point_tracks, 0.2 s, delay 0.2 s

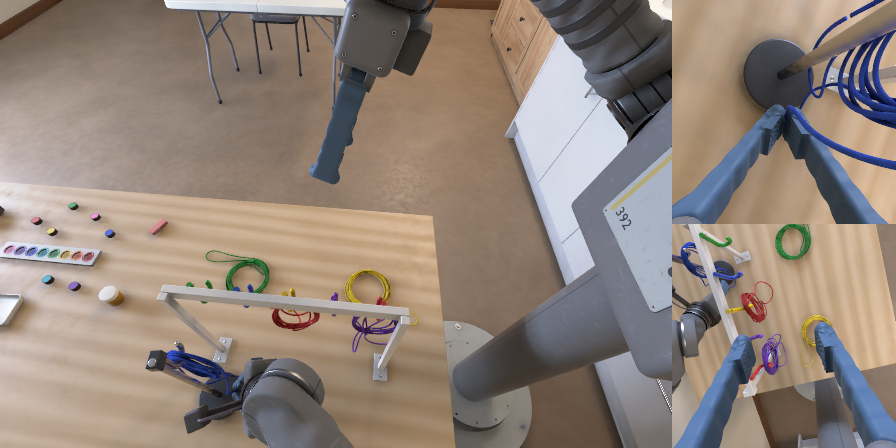R -2 -89 371, -27 59 76, 23 -73 64, 60. L -174 309 584, -45 37 81, -8 -92 38, 0. Camera 707, 0 -59 -81
0: (369.0, 45.2, 0.280)
1: (324.9, 169.2, 0.346)
2: (340.9, 130.2, 0.397)
10: (257.8, 393.6, 0.486)
11: (242.1, 382.9, 0.588)
12: (241.8, 394.9, 0.580)

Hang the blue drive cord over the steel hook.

0: (369.0, 45.2, 0.280)
1: (325.0, 169.1, 0.346)
2: (340.9, 130.1, 0.397)
10: (273.7, 381.3, 0.441)
11: (264.3, 381.4, 0.544)
12: (263.6, 394.5, 0.533)
